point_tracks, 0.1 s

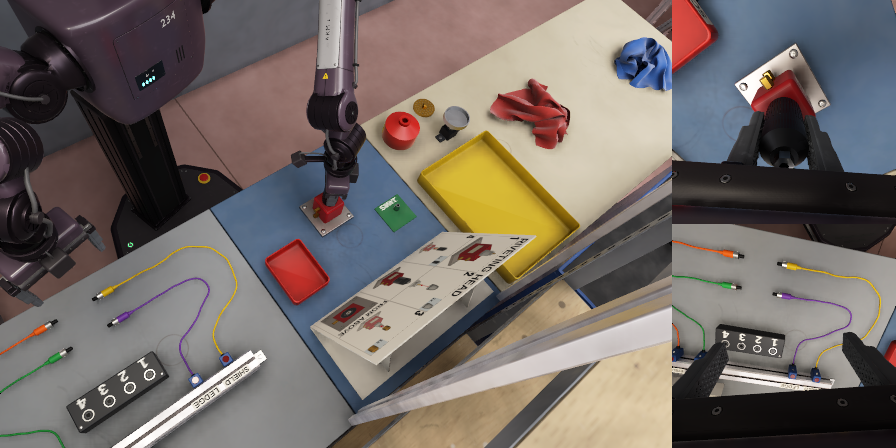R -428 74 752, -13 42 90, 60 -69 41, 110. L -11 -72 1102, -14 42 90, 0 -90 43, 37. Base. Camera 1061, 13 -43 -90
0: (32.6, 240.4, 0.644)
1: (30.5, 300.5, 0.725)
2: (98.8, 241.0, 0.778)
10: (337.5, 164.5, 0.994)
11: (330.3, 181.4, 1.114)
12: (330.2, 202.8, 1.089)
base: (0.000, 0.000, 0.000)

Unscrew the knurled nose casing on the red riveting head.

0: (32.8, 240.2, 0.644)
1: (30.6, 300.5, 0.725)
2: (98.9, 241.0, 0.778)
10: (337.7, 164.6, 0.995)
11: (325.6, 184.1, 1.110)
12: (335.2, 200.1, 1.095)
